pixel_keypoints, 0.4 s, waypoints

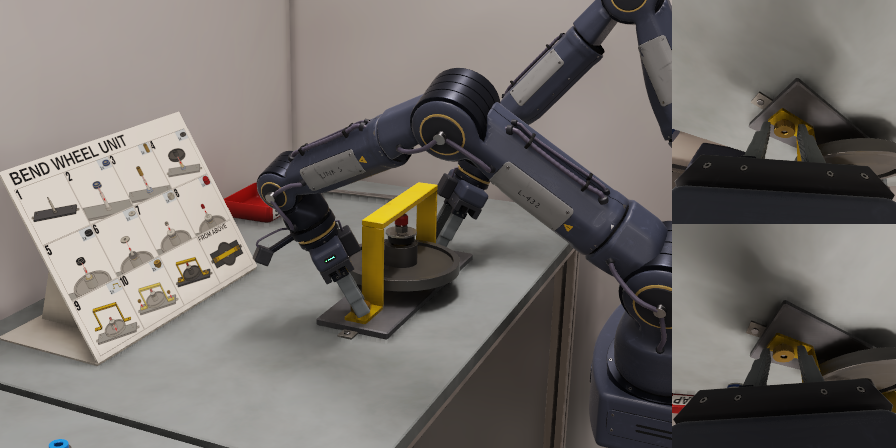R 179 30 1833, -46 86 22, 14 32 -94, 38. L 33 118 1576, 47 81 35, -15 -32 93, 38. Base. Camera 1527, -1 -94 -33

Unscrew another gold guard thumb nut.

R632440491600517495598529505 L485514511524606495520622506 B500500500
